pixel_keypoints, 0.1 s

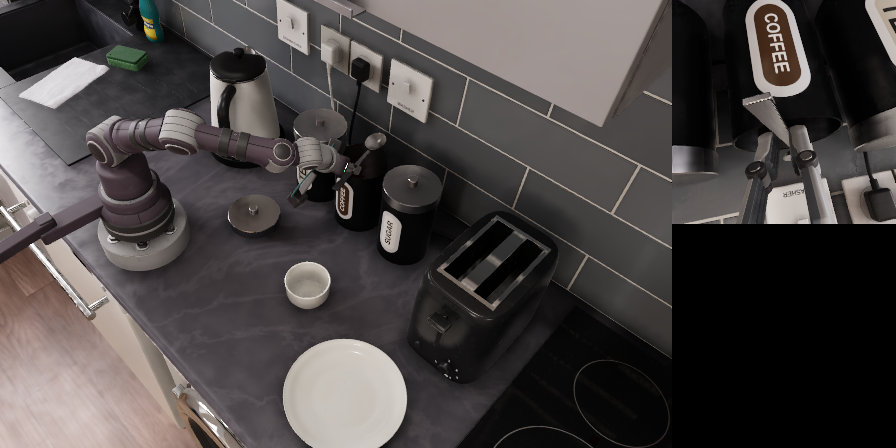R 26 -106 1034, 37 2 93, -85 -41 34, 9. Camera 1780, 2 -66 -75

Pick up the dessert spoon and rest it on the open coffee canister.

R488403501523421498502407504
